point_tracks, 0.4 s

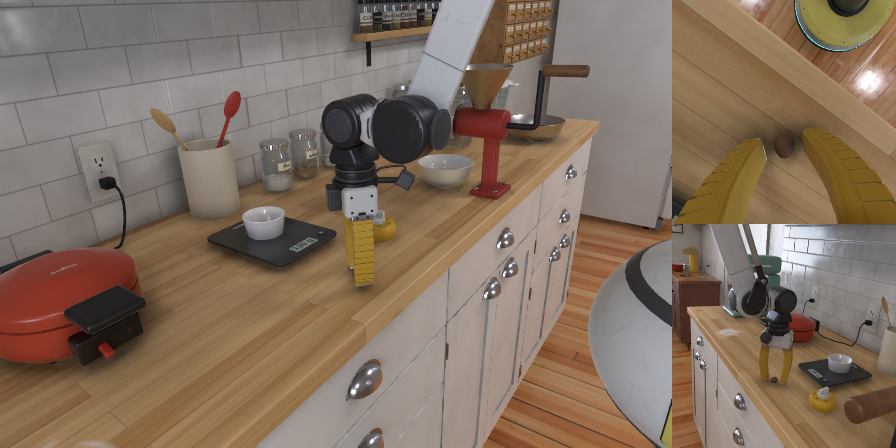R 40 84 819, 6 91 40, 16 39 -91, 41. Camera 417, -5 -91 -40
0: (355.9, 207.1, 0.771)
1: (355.1, 264.1, 0.847)
2: (362.2, 281.4, 0.792)

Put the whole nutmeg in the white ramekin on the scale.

0: (355.9, 208.3, 0.771)
1: (356.5, 268.6, 0.836)
2: (360.7, 278.5, 0.804)
